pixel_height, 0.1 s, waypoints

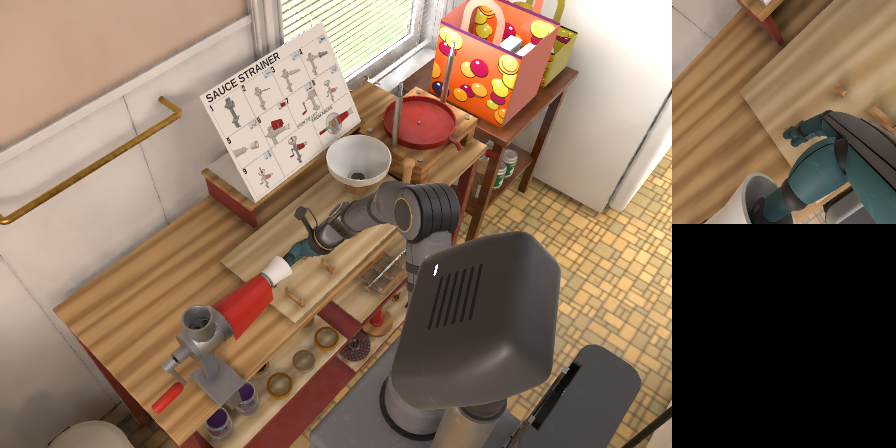R -125 1089 744, -76 41 -51, -2 76 64, 81, tips 12 -10 103, 18 88 105, 3 89 105. Base. Camera 1220, 0 78 63, 100 -1 0

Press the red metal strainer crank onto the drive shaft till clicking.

R274271131t500500500i500501500m500500500 B500501500
